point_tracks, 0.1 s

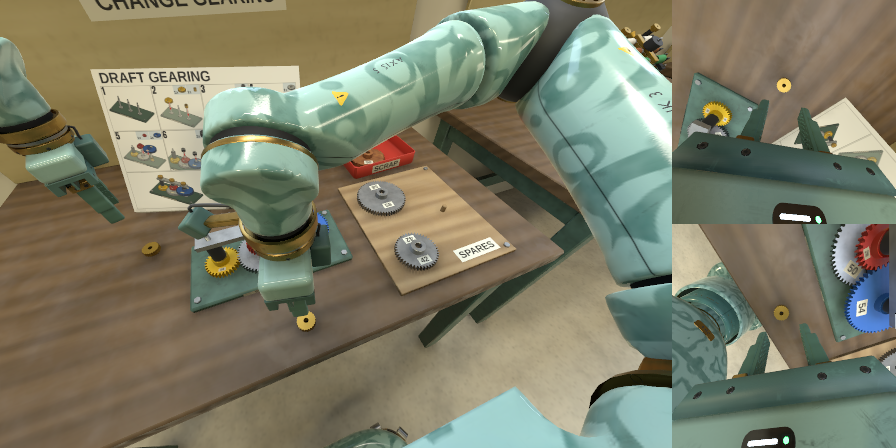R -51 91 329, 0 66 75, -15 -74 65, 43. L -387 -29 410, 0 66 75, -65 -57 50, 42. Base. Camera 413, 0 -66 -75
0: (283.0, 234.4, 0.239)
1: (298.9, 311.6, 0.308)
2: (296.5, 269.0, 0.349)
10: (45.6, 142.0, 0.320)
11: (106.3, 196.6, 0.426)
12: (112.7, 215.9, 0.395)
base: (0.000, 0.000, 0.000)

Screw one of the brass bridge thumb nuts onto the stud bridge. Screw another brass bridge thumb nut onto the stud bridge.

0: (288.4, 252.8, 0.258)
1: (312.9, 316.9, 0.332)
2: (290.0, 283.4, 0.365)
10: (45.5, 141.9, 0.320)
11: (106.2, 196.6, 0.426)
12: (112.7, 215.9, 0.395)
